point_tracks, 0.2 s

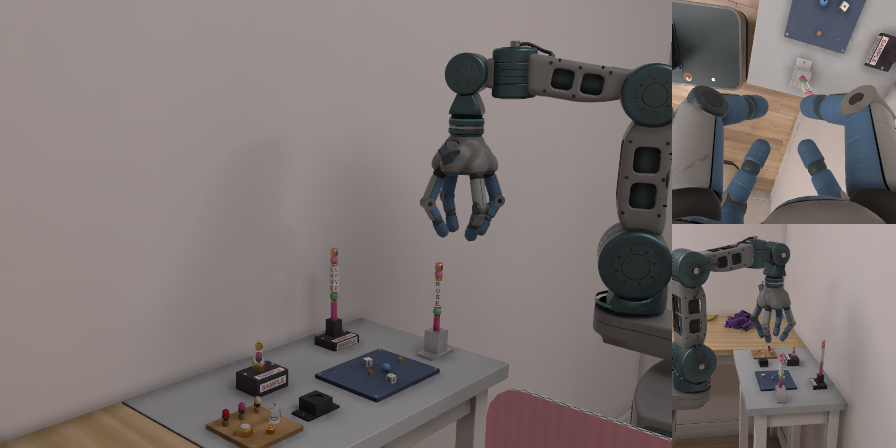R 219 5 1335, -1 98 21, -28 -20 94, 50, tips 0 -34 157, 34 0 157, 0 34 158, -34 0 157. Camera 521, 1 -98 -21
0: (464.0, 156.9, 1.310)
1: (469.9, 230.0, 1.302)
2: (452.3, 221.7, 1.368)
3: (0.000, -0.034, 0.157)
4: (0.034, 0.000, 0.157)
5: (0.000, 0.034, 0.158)
6: (-0.034, 0.000, 0.157)

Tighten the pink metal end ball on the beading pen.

done
